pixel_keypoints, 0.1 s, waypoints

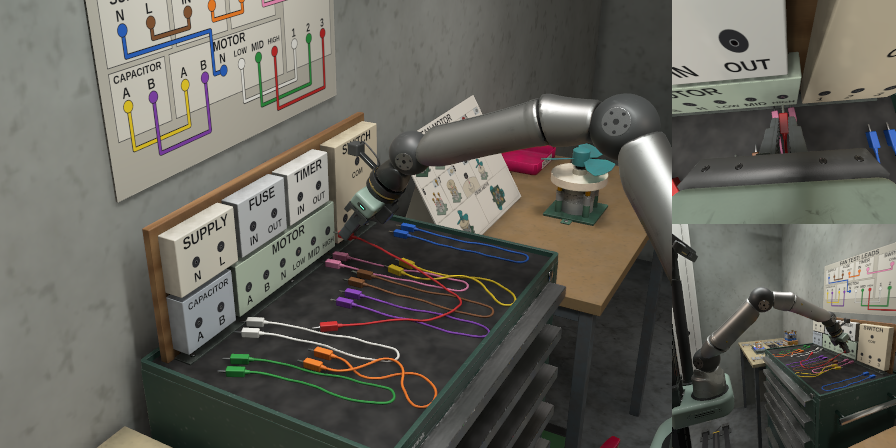R 24 12 1582, -47 61 64, 53 -38 76, 12. Camera 1732, -3 -90 -43

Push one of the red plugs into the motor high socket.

R538447503504509506510503500
